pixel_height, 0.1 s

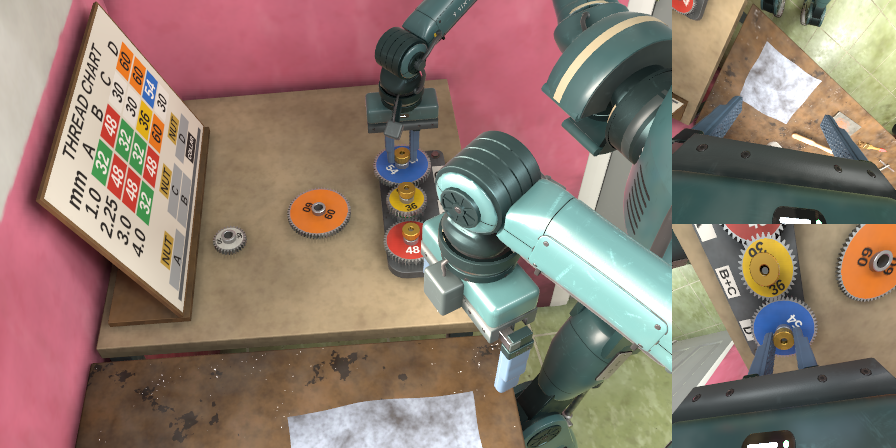R 44 904 900, 0 100 0, -100 0 -4, 26. L 83 630 385, 0 100 0, 45 0 -89, 110. Base. Camera 979, -6 77 64, 100 7 0

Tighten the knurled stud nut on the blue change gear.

R401153075500552500491 L469329349
